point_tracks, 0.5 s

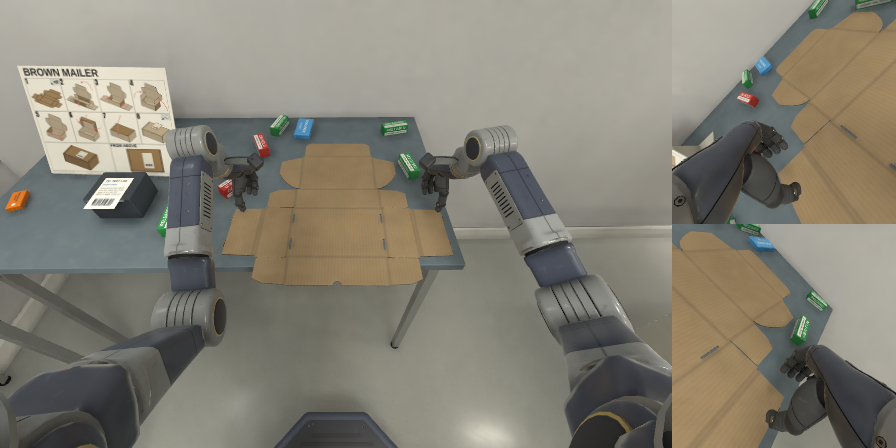R 251 -67 746, 2 73 68, -16 -67 72, 58, tips 15 11 124, 21 83 125, 4 83 125, -12 84 122, -28 86 109. L -229 -65 741, -2 73 68, -16 67 -72, 53, tips 15 -15 125, 21 -82 126, 4 -83 125, -12 -84 122, -27 -86 109. Base. Head 0 50. Camera 598, 0 -64 -77
0: (442.6, 156.3, 0.664)
1: (438.0, 206.8, 0.718)
2: (425.8, 188.6, 0.774)
3: (0.015, 0.011, 0.124)
4: (0.021, 0.083, 0.125)
5: (0.004, 0.083, 0.125)
6: (-0.012, 0.084, 0.122)
7: (-0.028, 0.086, 0.109)
10: (236.4, 156.5, 0.659)
11: (240.8, 206.7, 0.715)
12: (251.6, 189.5, 0.767)
13: (0.015, -0.015, 0.125)
14: (0.021, -0.082, 0.126)
15: (0.004, -0.083, 0.125)
16: (-0.012, -0.084, 0.122)
17: (-0.027, -0.086, 0.109)
base: (0.000, 0.000, 0.000)
head: (0.001, 0.872)

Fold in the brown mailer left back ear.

0: (434.8, 155.5, 0.674)
1: (430.9, 205.3, 0.729)
2: (419.3, 187.3, 0.785)
3: (0.015, 0.010, 0.124)
4: (0.021, 0.084, 0.126)
5: (0.004, 0.084, 0.126)
10: (238.0, 154.9, 0.676)
11: (241.6, 204.6, 0.730)
12: (253.4, 186.7, 0.786)
13: (0.015, -0.010, 0.125)
14: (0.021, -0.084, 0.126)
